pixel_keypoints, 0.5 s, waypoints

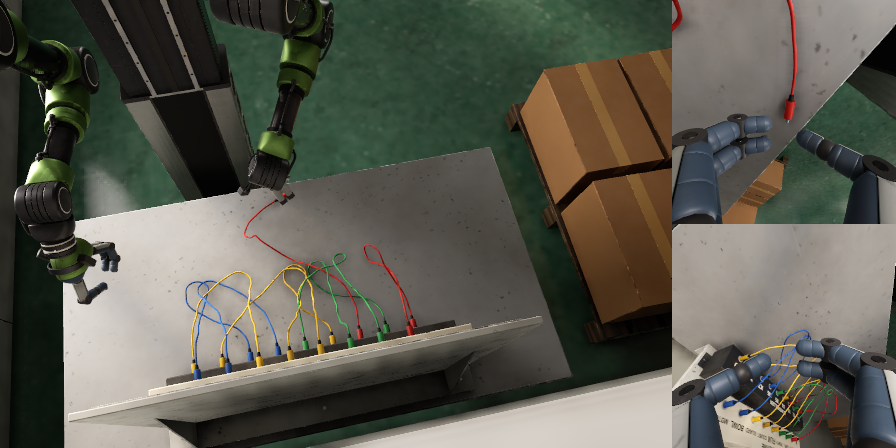R -488 117 1127, 25 41 88, 15 -91 38, 24, tips 0 -21 129, 12 20 131, -12 20 130. L -149 -90 1374, 18 34 92, -59 -72 37, 24, tips 0 21 129, 12 -20 131, -12 -20 131. Base. Camera 2153, 0 -38 -93

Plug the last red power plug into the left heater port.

R236550500270596499277563501t500499500i500500500m500500500 L431441544440453542448471544t500500500i500500500m500500500 B500500500
